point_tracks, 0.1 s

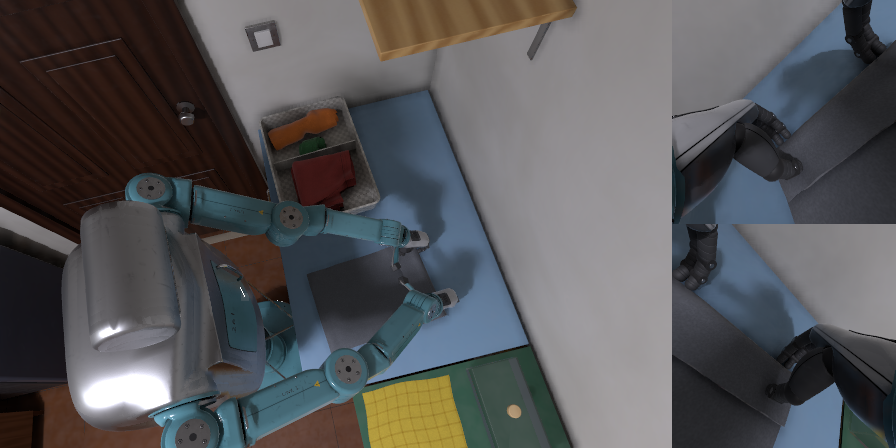R 299 239 1204, -2 40 92, 95 -28 14, 37, tips 15 21 124, 21 73 126, 4 73 125. L 237 84 1270, -3 40 92, -95 28 -15, 38, tips 15 -20 124, 21 -73 125, 4 -73 125. Base. Camera 2044, -7 -37 -93
0: (446.2, 293.7, 1.093)
1: (426.5, 306.2, 1.200)
2: (443.9, 300.2, 1.208)
3: (0.015, 0.021, 0.124)
4: (0.021, 0.073, 0.126)
5: (0.004, 0.073, 0.125)
10: (418.5, 235.9, 1.159)
11: (401.8, 252.5, 1.265)
12: (418.6, 247.2, 1.274)
13: (0.015, -0.020, 0.124)
14: (0.021, -0.073, 0.125)
15: (0.004, -0.073, 0.125)
base: (0.000, 0.000, 0.000)

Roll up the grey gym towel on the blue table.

0: (445.5, 294.0, 1.094)
1: (427.3, 305.9, 1.201)
2: (441.7, 301.0, 1.208)
3: (0.015, 0.025, 0.125)
4: (0.021, 0.067, 0.126)
5: (0.004, 0.068, 0.125)
10: (417.9, 236.3, 1.161)
11: (402.3, 252.5, 1.268)
12: (416.8, 248.0, 1.275)
13: (0.015, -0.024, 0.124)
14: (0.021, -0.068, 0.125)
15: (0.004, -0.069, 0.125)
